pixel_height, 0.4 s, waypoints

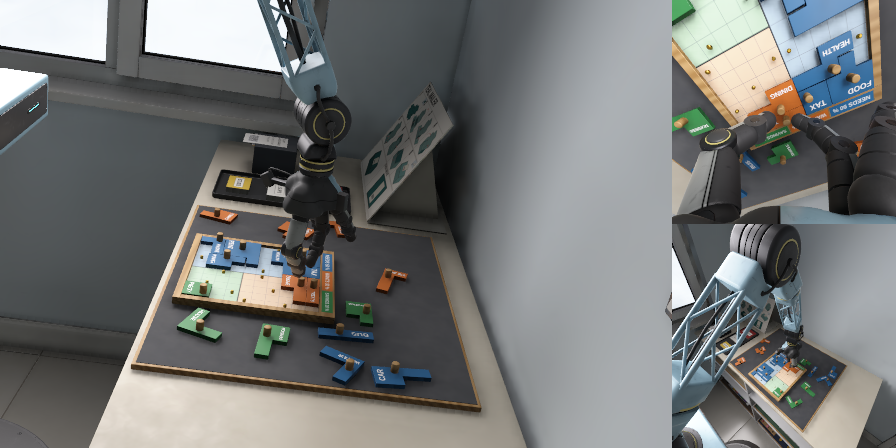R 41 625 1280, 4 100 5, 45 -6 89, 20, tips 0 -23 176, 30 121 161, 0 20 178, -30 123 158. Base. Camera 706, 6 39 92, 99 -15 0

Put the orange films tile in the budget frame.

R344252084500554500499t500500500i500505496m500500500r500501499 B500500500
